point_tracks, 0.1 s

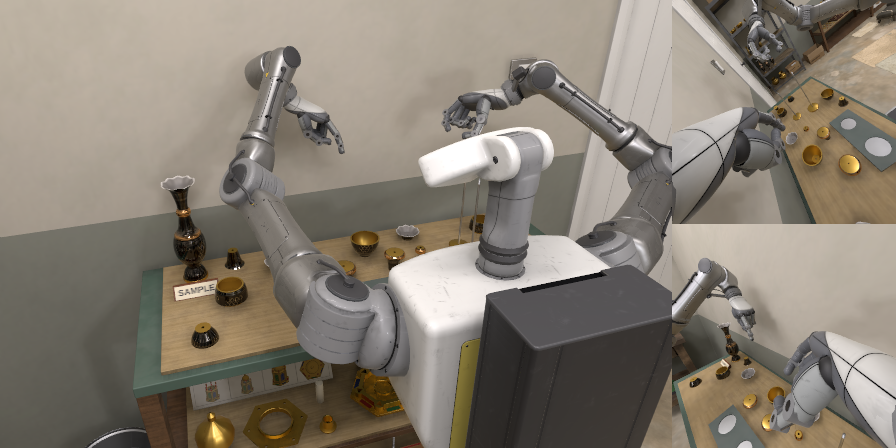R 295 -223 1250, -52 85 5, -65 -43 62, 21, tips 15 25 122, 17 76 124, 7 47 80, -11 43 71. L -55 -188 1303, 2 88 48, -97 13 -19, 0, tips 27 -85 102, 31 -118 131, 6 -43 71, -11 -41 63. Base. Camera 1593, -3 -88 -48
0: (480.3, 90.7, 1.243)
1: (461.0, 135.4, 1.237)
2: (447.9, 130.1, 1.262)
3: (0.015, 0.025, 0.122)
4: (0.017, 0.076, 0.124)
5: (0.007, 0.047, 0.080)
6: (-0.011, 0.043, 0.071)
10: (311.5, 104.0, 1.246)
11: (309.9, 150.4, 1.302)
12: (317.5, 149.6, 1.305)
13: (0.027, -0.085, 0.102)
14: (0.031, -0.118, 0.131)
15: (0.006, -0.043, 0.071)
16: (-0.011, -0.041, 0.063)
base: (0.000, 0.000, 0.000)

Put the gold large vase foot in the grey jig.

0: (490.1, 104.4, 1.269)
1: (466.9, 144.1, 1.251)
2: (455.3, 139.0, 1.275)
3: (0.015, 0.027, 0.122)
4: (0.017, 0.071, 0.124)
10: (311.4, 104.0, 1.246)
11: (309.7, 150.4, 1.302)
12: (317.3, 149.6, 1.305)
13: (0.028, -0.086, 0.102)
14: (0.032, -0.119, 0.131)
15: (0.006, -0.043, 0.069)
